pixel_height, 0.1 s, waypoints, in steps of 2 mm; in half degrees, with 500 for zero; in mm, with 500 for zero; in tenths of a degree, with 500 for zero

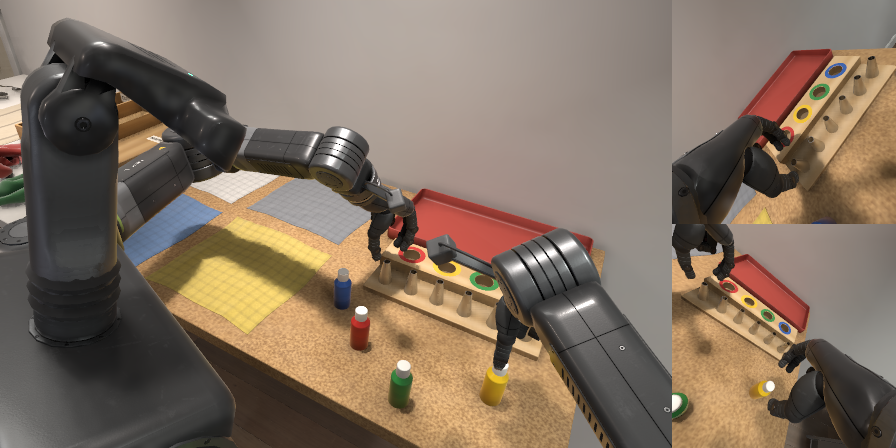R 237 461 414, 0 100 0, 54 0 84, 49, tips 15 15 125, 24 79 125, 6 79 125, -10 40 66, -21 39 60. L 107 490 650, 1 100 0, -80 1 -60, 40, tips 15 -19 124, 24 -74 125, 7 -75 125, -10 -40 66, -21 -39 60. Base. Camera 1380, 2 56 83, 100 -3 0

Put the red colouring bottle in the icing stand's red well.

R507342459500500500501t500500500i500500500m500500500r500500500l499501499 L387242457500500500508t500504500i500497500m500497500r500500500l500500500 B500500500
